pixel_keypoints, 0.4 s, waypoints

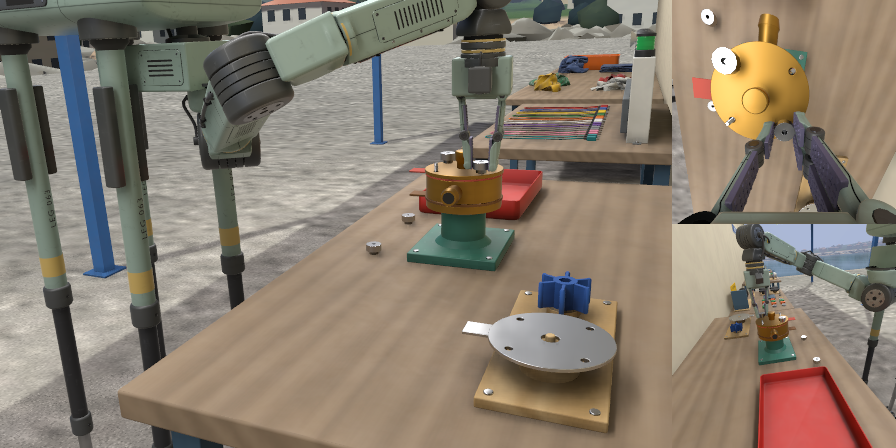R 221 -102 955, 5 96 29, 95 4 -30, 23. Base. Camera 350, -5 -96 -29

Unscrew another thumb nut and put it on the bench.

R644278499635401480651396518 B500500500
